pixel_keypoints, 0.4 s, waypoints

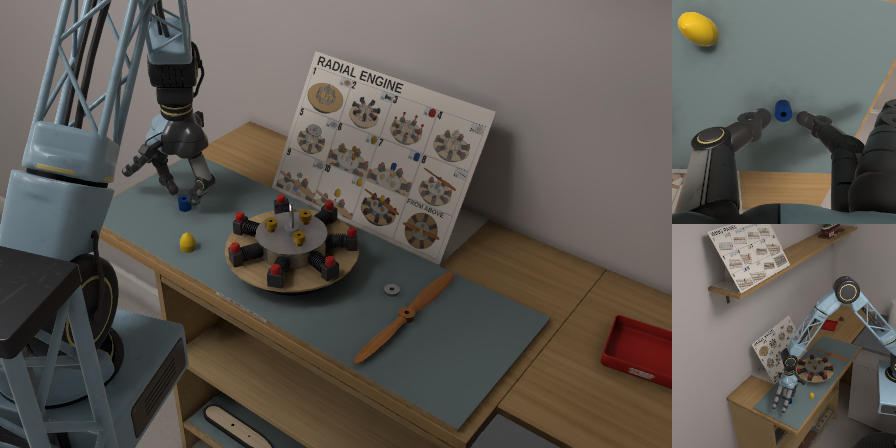R -307 -68 1604, -5 79 61, -83 -37 42, 33, tips 0 -29 176, 30 123 158, 0 27 178, -30 125 157. Base. Camera 1844, 1 -81 -59

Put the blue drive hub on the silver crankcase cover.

R344381505353460508343452501t500507500i500501498m500491500r500500500 B500500500
